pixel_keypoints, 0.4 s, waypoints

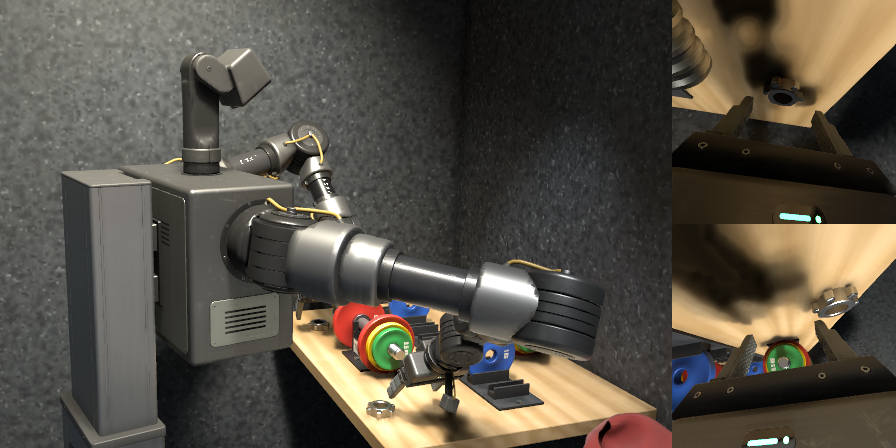R 147 307 1349, -29 57 77, -92 6 -39, 82. L -47 221 1787, -15 70 70, -97 2 -24, 82. Base. Camera 1436, 2 -98 -18

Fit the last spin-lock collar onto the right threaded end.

R593683501600732491549734504 L489596504461644502501640504 B500500500
